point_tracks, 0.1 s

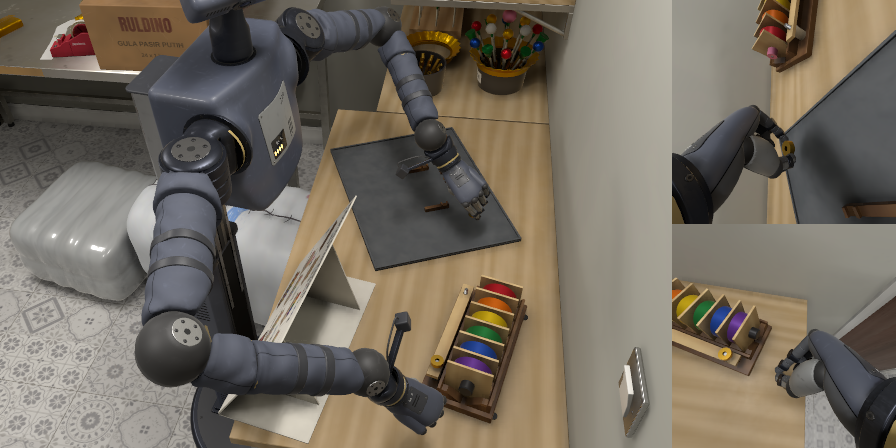R 149 316 1185, 1 30 95, 90 42 -14, 0, tips 13 38 123, 19 49 125, 7 44 68, -10 41 61, -21 40 55. L 332 -30 1597, 45 52 73, -38 -63 68, 10, tips 15 -29 124, 15 -63 125, 6 -44 69, -10 -40 61, -21 -40 55. Base. Camera 1170, -4 -72 -69
0: (425.6, 395.9, 1.070)
1: (412.7, 396.7, 1.186)
2: (422.9, 401.8, 1.183)
3: (0.013, 0.038, 0.123)
4: (0.019, 0.049, 0.125)
5: (0.007, 0.044, 0.068)
6: (-0.010, 0.041, 0.061)
7: (-0.021, 0.040, 0.055)
10: (456.7, 182.7, 1.510)
11: (468.9, 206.8, 1.607)
12: (475.3, 214.4, 1.587)
13: (0.015, -0.029, 0.124)
14: (0.015, -0.063, 0.125)
15: (0.006, -0.044, 0.069)
16: (-0.010, -0.040, 0.061)
17: (-0.021, -0.040, 0.055)
base: (0.000, 0.000, 0.000)

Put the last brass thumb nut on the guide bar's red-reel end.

0: (425.8, 396.4, 1.070)
1: (412.8, 397.1, 1.186)
2: (423.0, 402.2, 1.183)
3: (0.014, 0.042, 0.122)
4: (0.019, 0.052, 0.125)
5: (0.007, 0.044, 0.067)
6: (-0.010, 0.041, 0.060)
10: (453.8, 194.0, 1.463)
11: (469.1, 220.8, 1.554)
12: (472.7, 226.4, 1.540)
13: (0.016, -0.043, 0.120)
14: (0.018, -0.051, 0.121)
15: (0.006, -0.044, 0.067)
16: (-0.010, -0.040, 0.058)
17: (-0.021, -0.040, 0.053)
